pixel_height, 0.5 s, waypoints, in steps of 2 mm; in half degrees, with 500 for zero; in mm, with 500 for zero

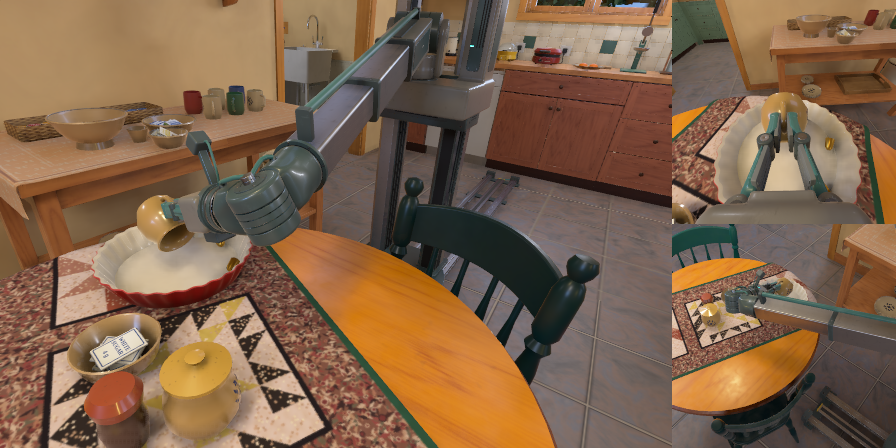R -245 275 552, -74 32 60, 63 0 78, 7. Camera 1155, 2 47 88, 100 -4 0

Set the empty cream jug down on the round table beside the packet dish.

R169197447469506465493
